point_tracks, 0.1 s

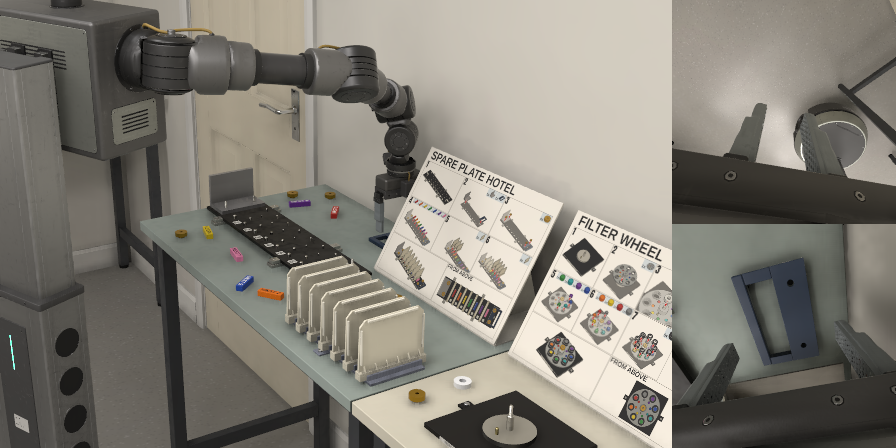R 148 -4 2408, 0 93 37, 86 -19 48, 98. L -807 -288 2848, 0 93 37, 92 14 -36, 36. Base. Camera 947, 0 -93 -37
0: (399.6, 172.6, 2.364)
1: (377.2, 225.9, 2.380)
2: (418.9, 216.6, 2.436)
10: (39.3, 76.6, 2.804)
11: (52.2, 120.2, 2.838)
12: (35.6, 118.0, 2.858)
base: (0.000, 0.000, 0.000)

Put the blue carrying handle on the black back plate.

0: (398.1, 176.1, 2.369)
1: (375.8, 229.3, 2.385)
2: (417.5, 219.8, 2.441)
10: (39.3, 76.6, 2.804)
11: (52.2, 120.2, 2.838)
12: (35.7, 118.1, 2.858)
